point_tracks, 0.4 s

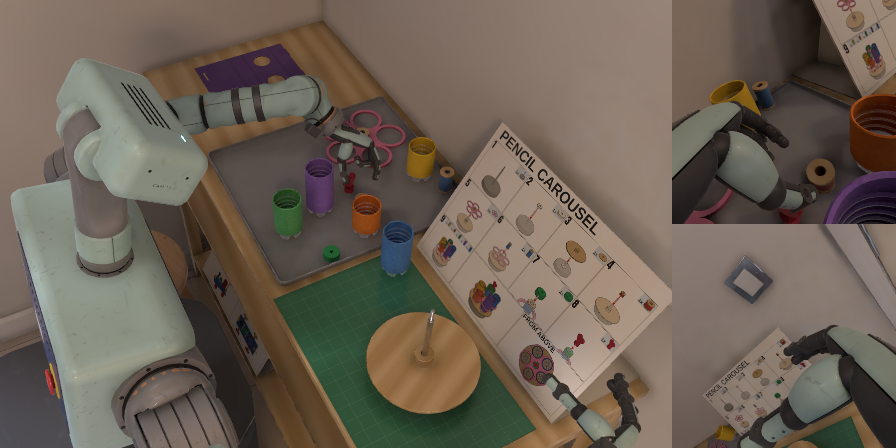R 285 181 838, -22 -69 69, 91 11 40, 81, tips 13 -10 103, 18 89 104, 3 90 105. L 51 -95 1487, 9 93 36, -98 14 -13, 30, tips 13 -10 104, 13 -68 106, 5 -37 62. Base. Camera 1116, 1 -66 -75
0: (637.5, 479.7, 0.755)
1: (549.6, 380.6, 0.818)
2: (617.9, 382.6, 0.858)
3: (0.013, -0.010, 0.103)
4: (0.018, 0.089, 0.104)
5: (0.003, 0.090, 0.105)
10: (355.4, 117.8, 1.444)
11: (347.9, 177.6, 1.484)
12: (372.1, 174.2, 1.490)
13: (0.013, -0.010, 0.104)
14: (0.013, -0.068, 0.106)
15: (0.005, -0.037, 0.062)
base: (0.000, 0.000, 0.000)

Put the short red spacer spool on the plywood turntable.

0: (637.4, 479.7, 0.755)
1: (549.4, 380.6, 0.818)
2: (617.7, 382.6, 0.858)
10: (356.8, 137.6, 1.457)
11: (349.5, 196.4, 1.497)
12: (373.5, 192.8, 1.504)
